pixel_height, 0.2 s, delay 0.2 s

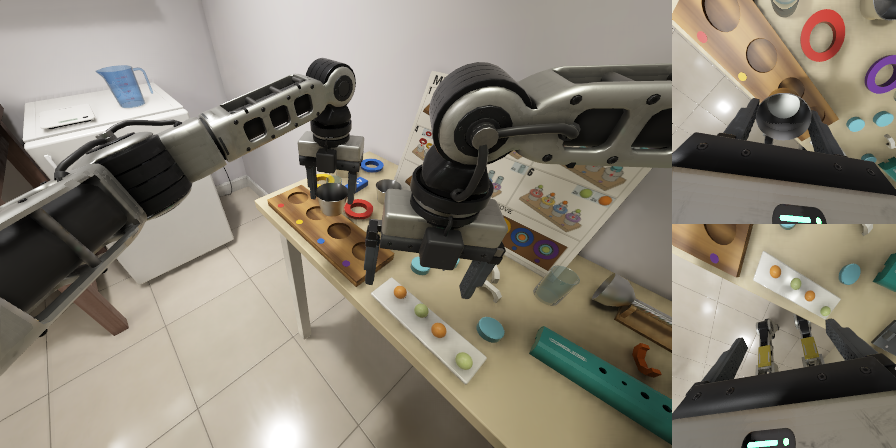R 105 283 206, 0 100 0, 98 0 -18, 110. L -8 322 448, 0 100 0, 97 0 -23, 67. Base. Head 10 42. Camera 441, 0 67 74, 100 0 0

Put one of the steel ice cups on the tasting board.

R417279158 L338197112500485500492 B500500500
